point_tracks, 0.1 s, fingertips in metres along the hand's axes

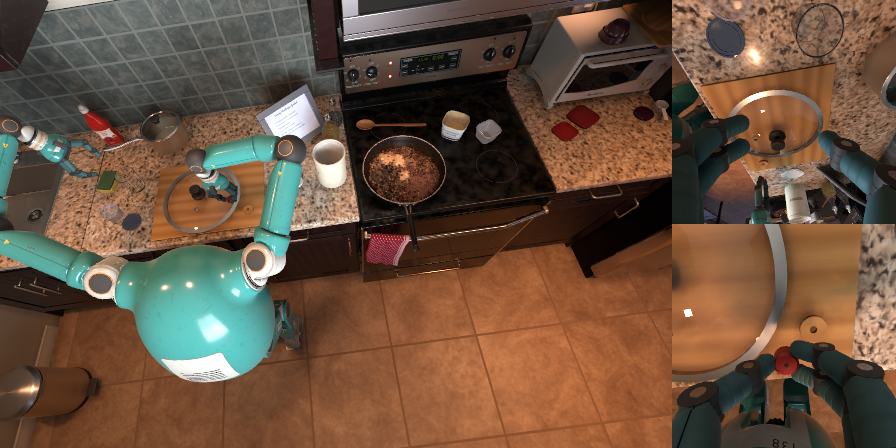R -403 -95 1211, 9 43 90, 99 -12 -5, 11, tips 0 -15 145, 12 13 146, -12 13 146. L -842 -210 1130, 44 29 85, 5 -95 31, 60, tips 0 39 146, 12 -38 147, -12 -38 147. Base. Camera 1124, -8 -43 -90
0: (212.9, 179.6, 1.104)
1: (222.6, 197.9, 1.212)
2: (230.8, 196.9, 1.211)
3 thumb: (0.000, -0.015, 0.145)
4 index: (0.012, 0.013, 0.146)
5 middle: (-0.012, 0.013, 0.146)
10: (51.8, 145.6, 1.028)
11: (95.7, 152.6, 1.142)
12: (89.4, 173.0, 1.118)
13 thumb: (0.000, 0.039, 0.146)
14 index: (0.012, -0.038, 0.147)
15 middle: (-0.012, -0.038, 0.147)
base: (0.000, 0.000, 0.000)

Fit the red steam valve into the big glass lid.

0: (195.8, 181.4, 1.105)
1: (208.5, 199.2, 1.213)
2: (213.7, 198.7, 1.212)
3 thumb: (0.000, -0.001, 0.138)
4 index: (0.012, 0.000, 0.141)
5 middle: (-0.012, 0.003, 0.142)
10: (51.6, 145.6, 1.028)
11: (95.6, 152.5, 1.142)
12: (89.3, 173.1, 1.118)
